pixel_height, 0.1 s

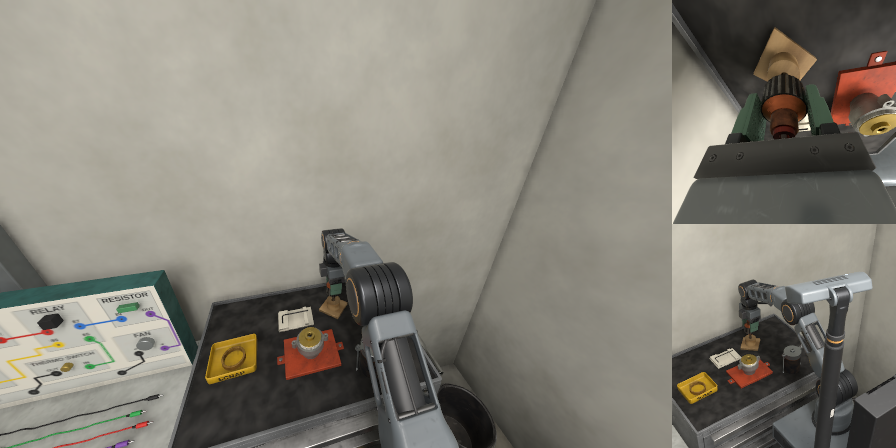R -8 561 615, -1 100 -1, 25 -1 -97, 51. Base. Camera 673, 0 46 89, 100 0 0

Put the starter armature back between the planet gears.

R331280143500500500490 B500500500
